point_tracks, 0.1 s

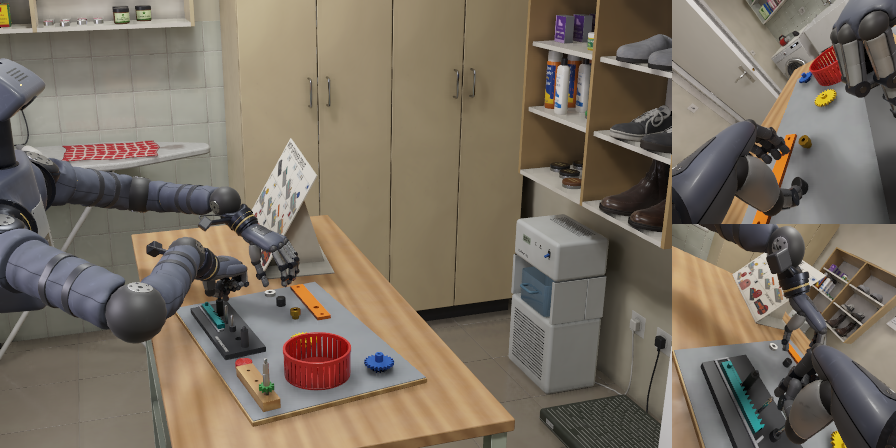R -238 158 1839, 8 81 58, 47 -55 69, 0, tips 21 44 80, 17 48 125, 6 44 74, -10 40 67, -22 38 60. L -140 130 1952, 23 96 17, -80 8 60, 45, tips 15 -17 124, 21 -77 126, 4 -77 125, -12 -78 122, -27 -80 109. Base. Camera 828, -1 -95 -32
0: (215.7, 252.3, 1.769)
1: (222.3, 298.8, 1.832)
2: (227.5, 293.2, 1.846)
3: (0.021, 0.044, 0.080)
4: (0.017, 0.048, 0.125)
5: (0.006, 0.044, 0.074)
6: (-0.010, 0.040, 0.067)
7: (-0.022, 0.038, 0.060)
10: (261.3, 229.7, 1.931)
11: (263.6, 280.3, 1.971)
12: (285.0, 279.1, 1.932)
13: (0.015, -0.017, 0.124)
14: (0.021, -0.077, 0.126)
15: (0.004, -0.077, 0.125)
16: (-0.012, -0.078, 0.122)
17: (-0.027, -0.080, 0.109)
base: (0.000, 0.000, 0.000)

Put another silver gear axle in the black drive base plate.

0: (215.9, 254.5, 1.771)
1: (222.5, 300.8, 1.835)
2: (227.7, 295.2, 1.848)
3: (0.022, 0.044, 0.080)
4: (0.017, 0.048, 0.124)
10: (261.4, 229.8, 1.931)
11: (263.6, 280.4, 1.971)
12: (285.0, 279.2, 1.932)
13: (0.015, -0.016, 0.124)
